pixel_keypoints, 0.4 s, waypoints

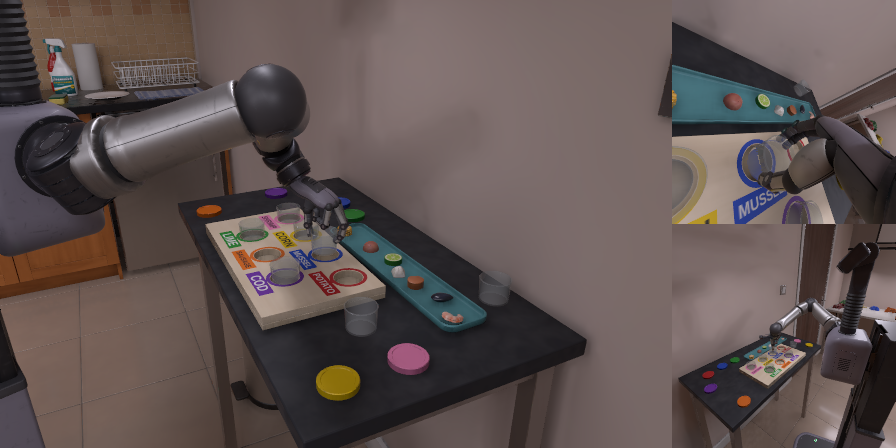R -21 18 985, 2 92 39, 89 16 -42, 44, tips 12 10 105, 20 66 105, 5 66 105, -8 36 47. Base. Camera 1336, -2 -92 -40

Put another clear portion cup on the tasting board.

R487427502477514499500521505t500512499i500494500m500494499r500500500 B500500500
